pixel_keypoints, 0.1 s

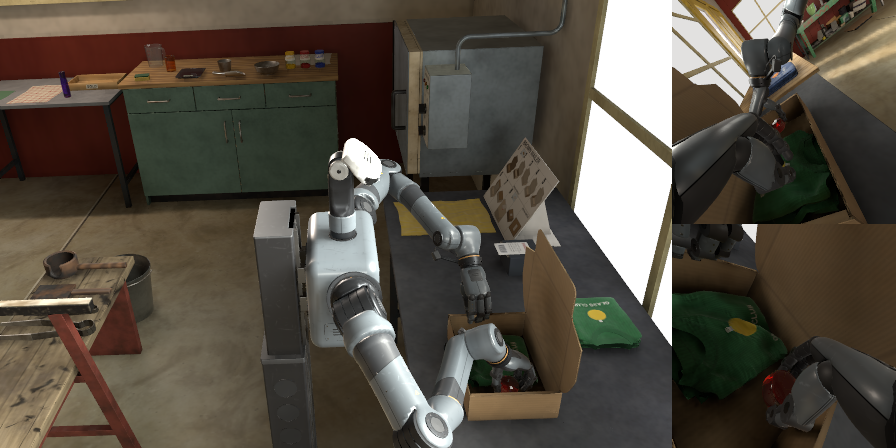R 444 411 1599, 4 87 48, 90 -24 35, 46, tips 17 13 124, 26 76 125, 6 76 125, -15 70 121. L 379 258 1741, 6 93 36, -16 -35 92, 8, tips 17 -34 124, 25 -59 125, 6 -59 125, -14 -59 121. Base. Camera 1210, -4 -87 -48

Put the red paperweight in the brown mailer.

R674692506662750507678740504t503521497i499487498m500493498r500500500 L634578500630631502635640498t500500500m500500500r500500500 B500500500
